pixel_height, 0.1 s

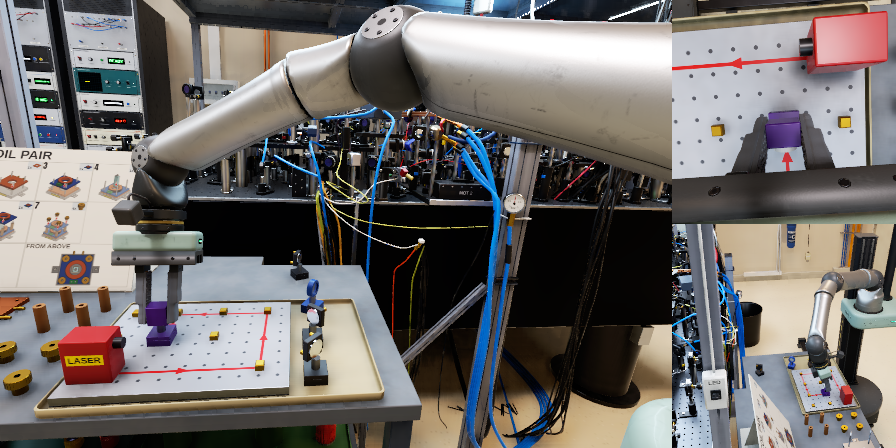R -246 272 444, 4 95 -30, -99 0 -13, 27. Camera 334, 1 27 96, 100 -4 0

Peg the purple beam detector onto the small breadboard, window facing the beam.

R158313062500500500515
